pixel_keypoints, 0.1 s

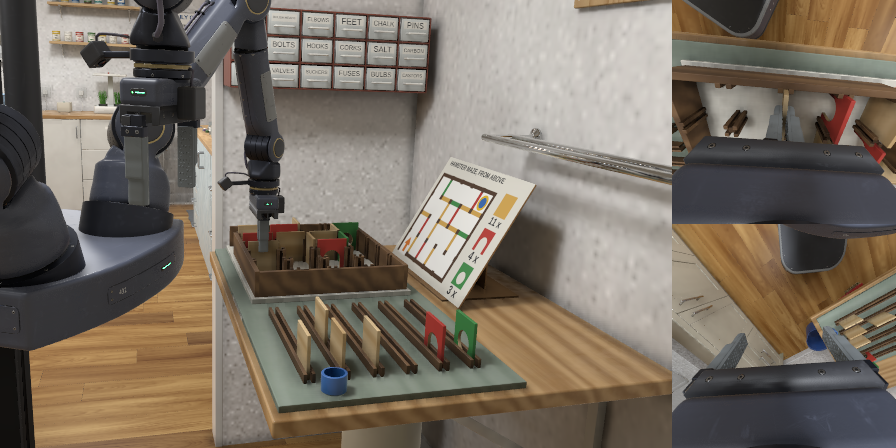R -198 -45 784, -4 97 22, 22 -21 95, 110. L -165 49 1527, -4 98 22, -27 -22 94, 5. Base. Camera 1265, 4 -97 -22

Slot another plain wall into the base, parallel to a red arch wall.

R327283500 L427454499424529504427535496 B500500500
